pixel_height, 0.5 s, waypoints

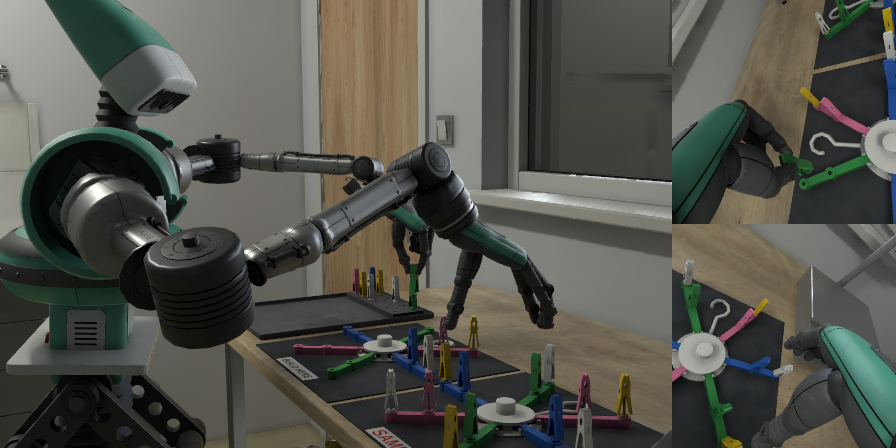R 200 254 995, 0 100 0, 99 0 14, 96, tips 15 -12 123, 21 106 124, 4 106 125, -13 107 122, -28 104 102. L 148 288 1543, 2 100 1, -85 1 52, 0, tips 15 -37 124, 16 -57 125, 6 -45 63, -10 -42 56, -22 -42 51. Base. Camera 441, 0 13 99, 100 2 0

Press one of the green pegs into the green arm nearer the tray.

R494317187 L414294098500503500501t504472487i506527486m500500500r500501501l501500500 B500500500
